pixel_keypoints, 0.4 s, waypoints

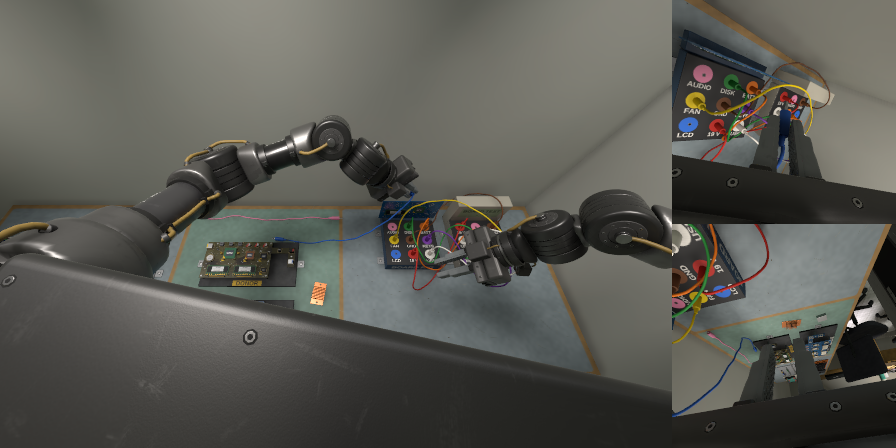R 246 102 570, -64 38 67, 0 87 -50, 21. L 196 -87 653, 68 20 70, 69 -50 -53, 12. Base. Head 12 60. Camera 759, 0 -50 -87

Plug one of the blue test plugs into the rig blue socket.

R660540499 L570442454592459479590470453 B500500500
